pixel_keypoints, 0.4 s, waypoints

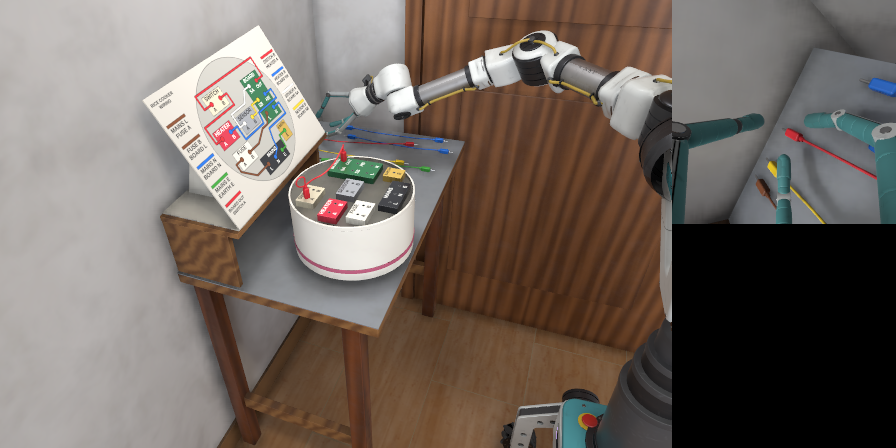R -33 -307 1627, -66 26 70, 57 79 24, 48, tips 0 -31 199, 27 16 199, -26 15 200. Base. Camera 1553, -7 -79 -61

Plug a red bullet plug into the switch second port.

R514328503482340503493364502t500500500i500500500m500500500 B500500500
